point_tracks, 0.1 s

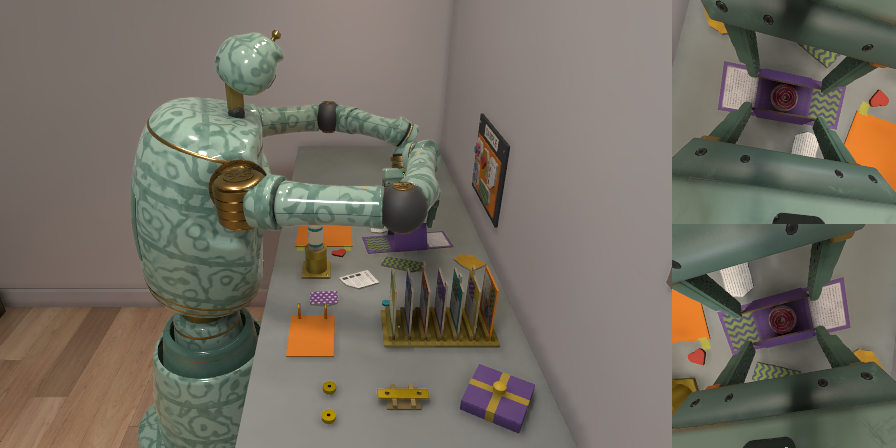R 194 -1 1352, -2 73 69, 99 -6 9, 86. L 186 -30 1402, 5 99 11, -99 6 -8, 86. Base. Camera 713, -1 -88 -47
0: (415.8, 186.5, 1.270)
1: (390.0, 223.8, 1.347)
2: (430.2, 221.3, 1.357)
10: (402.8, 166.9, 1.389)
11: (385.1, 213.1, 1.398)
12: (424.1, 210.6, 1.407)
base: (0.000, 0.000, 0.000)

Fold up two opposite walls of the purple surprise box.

0: (415.9, 186.7, 1.270)
1: (387.5, 224.0, 1.348)
2: (433.1, 221.4, 1.357)
10: (402.7, 168.4, 1.392)
11: (381.9, 214.5, 1.399)
12: (425.9, 212.2, 1.410)
base: (0.000, 0.000, 0.001)
